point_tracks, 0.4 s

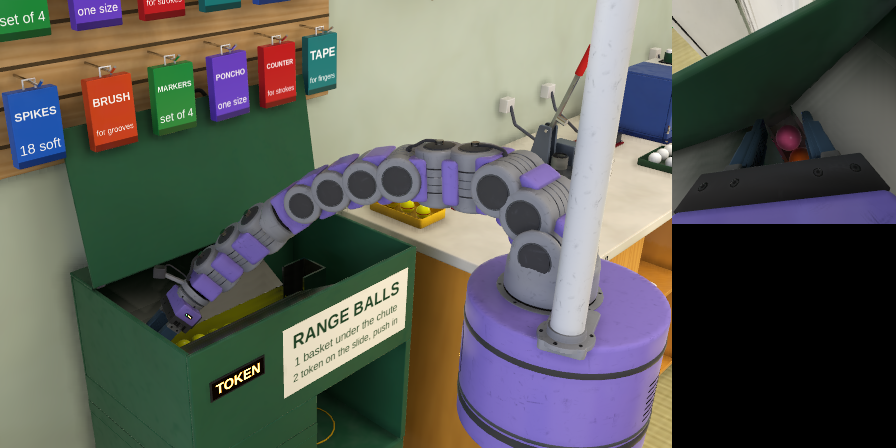R -394 248 1641, -69 72 2, -38 -39 84, 49. Base. Camera 1850, 1 -91 -42
0: (186.7, 299.9, 1.639)
1: (150.5, 349.8, 1.612)
2: (144.6, 332.9, 1.670)
base: (0.000, 0.000, 0.000)

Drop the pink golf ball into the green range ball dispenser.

0: (201.4, 269.5, 1.631)
1: (165.8, 320.5, 1.600)
2: (158.3, 301.6, 1.668)
